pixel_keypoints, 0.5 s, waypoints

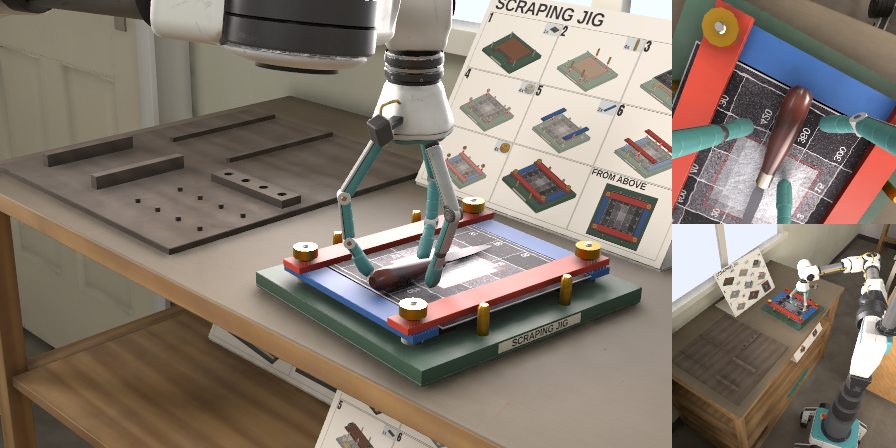R 78 43 1153, 0 94 35, -55 -30 78, 70, tips 0 -39 199, 38 22 200, -36 21 199. Base. Camera 508, 0 -93 -36

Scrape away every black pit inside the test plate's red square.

R616360527630528537591506513t500512500i485491500m513492500 B500500500
